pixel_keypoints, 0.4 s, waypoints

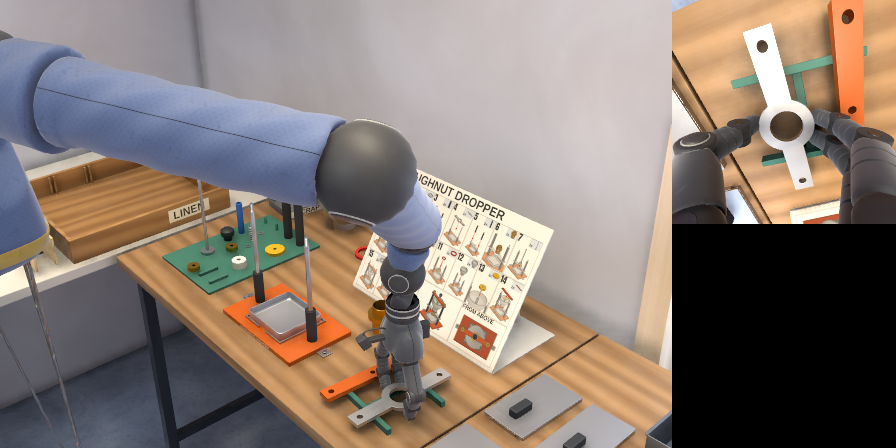R 121 313 1530, 3 88 48, -29 -45 84, 64, tips 0 -42 176, 15 45 178, -15 45 178. Base. Camera 1036, -3 -88 -48

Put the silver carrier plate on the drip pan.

R565668497571764502558730493t500514497i500482497m500492499 B500500500
